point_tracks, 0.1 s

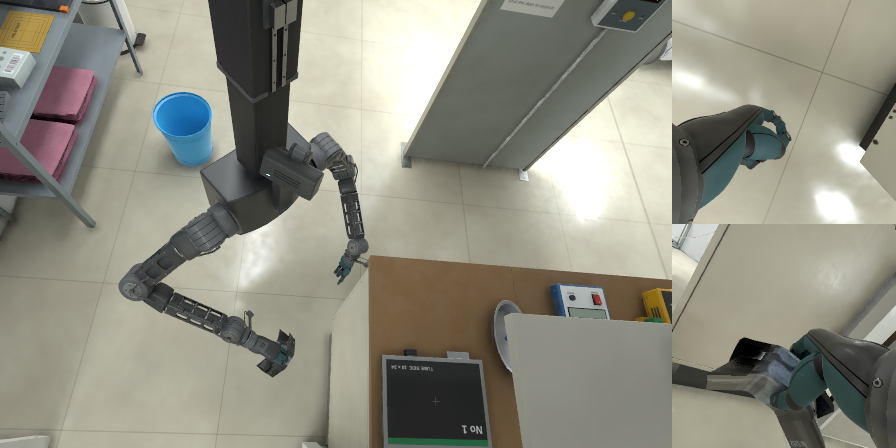R -214 497 1519, 29 59 76, 86 19 -48, 36, tips 15 21 125, 21 72 126, 4 71 125, -11 70 121. L -3 270 1861, -63 78 -1, -10 -9 -99, 0, tips 33 -78 94, 29 -110 121, 6 -40 64, -10 -37 59. Base. Camera 1910, 15 -41 -90
0: (265.7, 342.1, 1.428)
1: (273.2, 351.0, 1.532)
2: (284.8, 356.0, 1.506)
3: (0.015, 0.021, 0.125)
4: (0.021, 0.072, 0.126)
5: (0.004, 0.071, 0.125)
6: (-0.011, 0.070, 0.121)
10: (350.4, 260.9, 1.861)
11: (334.0, 281.0, 1.851)
12: (334.5, 280.8, 1.871)
13: (0.033, -0.078, 0.094)
14: (0.029, -0.110, 0.121)
15: (0.006, -0.040, 0.064)
16: (-0.010, -0.037, 0.059)
base: (0.000, 0.000, 0.000)

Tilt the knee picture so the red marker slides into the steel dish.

0: (269.5, 345.5, 1.397)
1: (276.5, 356.1, 1.496)
2: (284.6, 361.2, 1.476)
3: (0.015, 0.030, 0.123)
4: (0.021, 0.067, 0.125)
5: (0.004, 0.068, 0.125)
6: (-0.011, 0.069, 0.121)
10: (350.5, 261.0, 1.861)
11: (334.1, 281.1, 1.850)
12: (334.6, 280.9, 1.870)
13: (0.032, -0.079, 0.095)
15: (0.005, -0.039, 0.064)
